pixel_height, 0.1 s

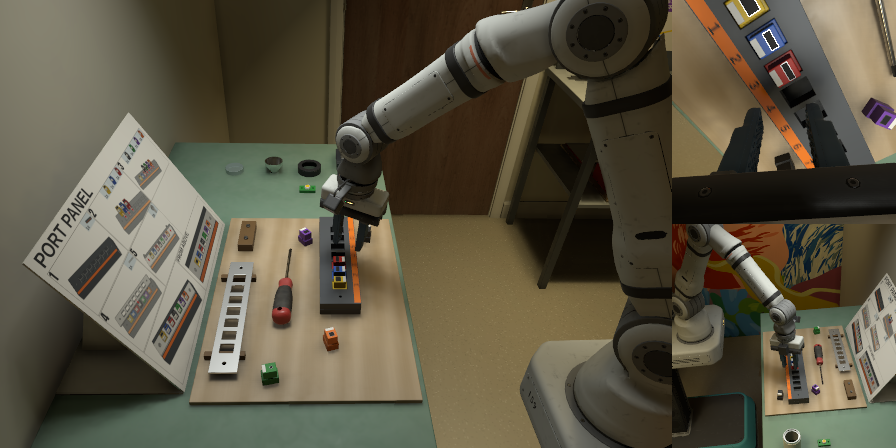R 41 594 737, -6 100 7, -92 -8 39, 34. Base. Camera 674, 2 60 80, 100 -3 0

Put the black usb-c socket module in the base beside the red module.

R356230083504542511500 B500500500
